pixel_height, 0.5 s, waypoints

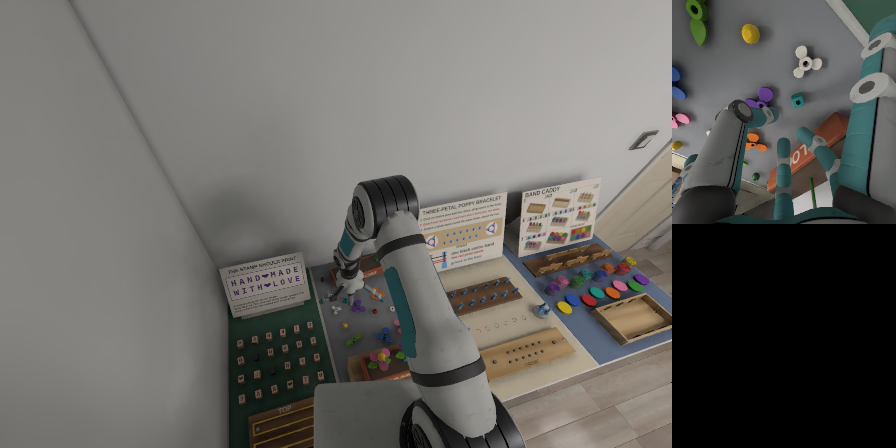R 61 947 533, 10 99 3, 2 -3 100, 32, tips 0 -24 146, 113 -37 129, 15 20 147, -14 19 147, -112 -36 129. Base. Camera 1009, 0 72 69, 100 0 0

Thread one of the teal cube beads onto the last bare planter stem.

R344295043496482511501t500499500i500500500m500500500r500500500l500500500
